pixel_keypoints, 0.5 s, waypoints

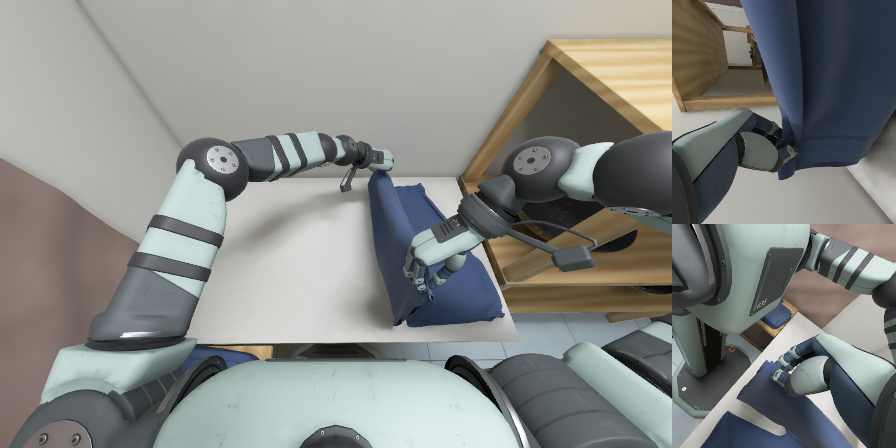R 148 93 354, 10 77 63, -99 9 5, 0, tips 15 37 102, 18 50 106, 5 49 105, -11 44 103. L 134 -172 690, 13 -7 99, -99 0 13, 0, tips 14 -37 102, 17 -51 106, 2 -48 105, -11 -42 102. Base. Head 0 57. Camera 628, 0 -54 -84

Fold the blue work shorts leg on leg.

R581495506578581506566584505t505533477i498474487m499487494r500498500 L530402504526415503533414503t505466476i499528486m502512494r500500500 B499476488 E501500
